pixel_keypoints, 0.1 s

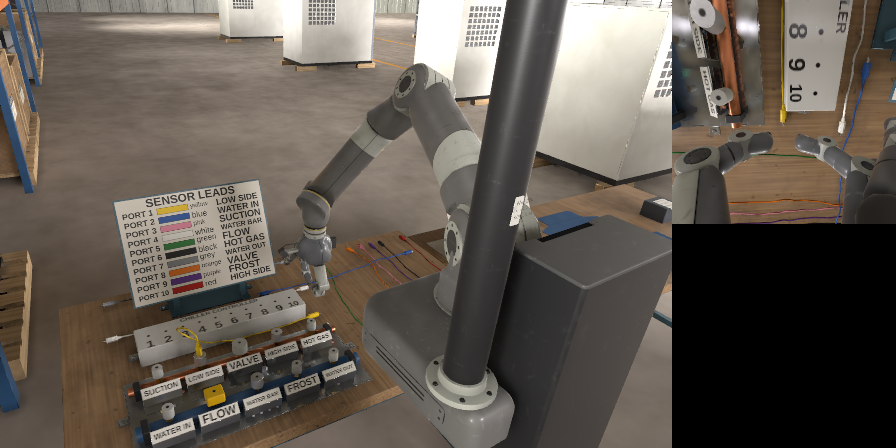R -68 178 1370, -7 87 50, -42 -47 77, 25, tips 0 -25 158, 30 125 157, 0 23 160, -30 123 158. Base. Camera 898, 3 -89 -45

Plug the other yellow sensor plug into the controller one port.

R480549514481605517475594511t500500500m500500500r500501499 B500500500
